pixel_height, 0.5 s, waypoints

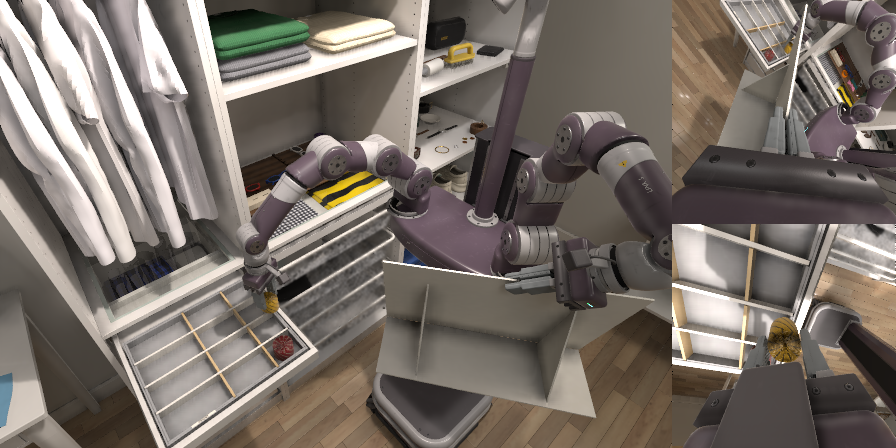R -226 846 725, 1 100 1, 43 -2 90, 45. L 284 498 445, -63 65 42, 18 -41 90, 7. Base. Camera 959, -2 63 78, 100 4 0

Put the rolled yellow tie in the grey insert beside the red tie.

R261311097499491501495 L515282462500500500493
